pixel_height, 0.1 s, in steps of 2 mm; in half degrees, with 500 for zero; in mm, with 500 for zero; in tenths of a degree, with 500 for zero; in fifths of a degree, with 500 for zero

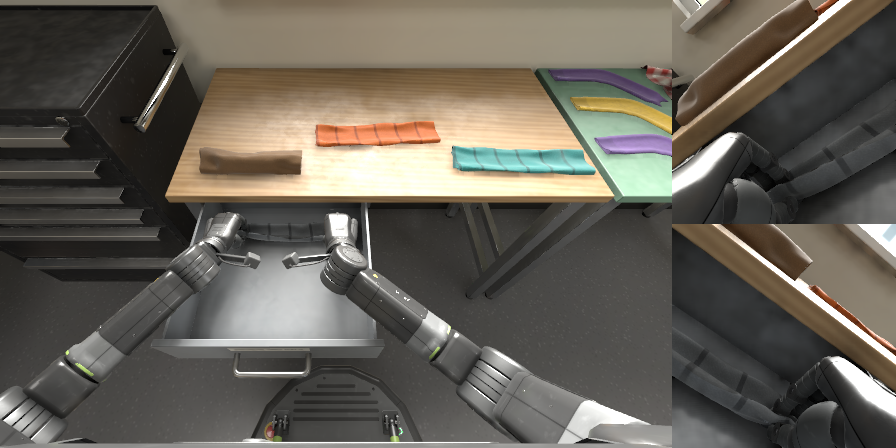R -11 658 396, -6 94 33, 1 -33 94, 0, tips 16 39 125, 23 52 126, 4 51 126, -12 47 122, -28 49 109. L -239 658 397, 5 94 33, 0 33 -94, 0, tips 16 -42 122, 20 -57 125, 4 -55 124, -13 -53 122, -27 -54 110. Base. Head 0 52. Camera 1323, 0 83 55, 100 0 0

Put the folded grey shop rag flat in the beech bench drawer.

R331233333t501521492i497486494m501494497r500500500l500500500 L242233332t501490496i500508497m500503499r500500500l500500500 B500500500 E499500
